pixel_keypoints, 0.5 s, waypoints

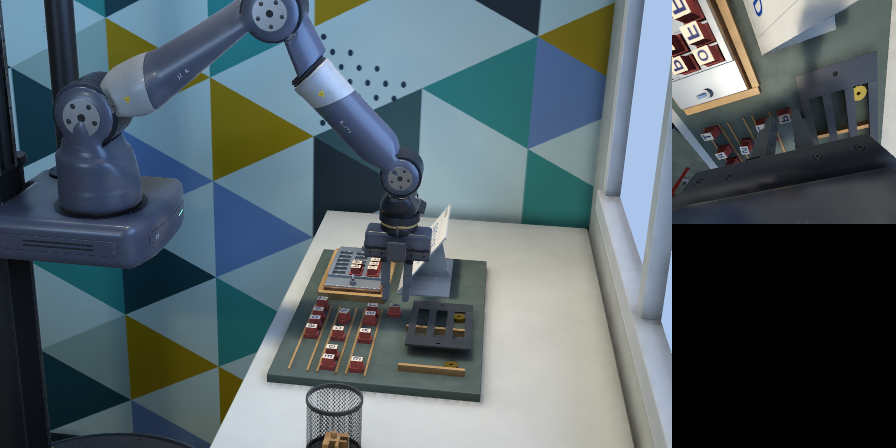R 105 121 1728, -2 93 36, 99 8 -14, 23. Base. Camera 785, 2 -93 -36

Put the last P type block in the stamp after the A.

R561524502 B500500500
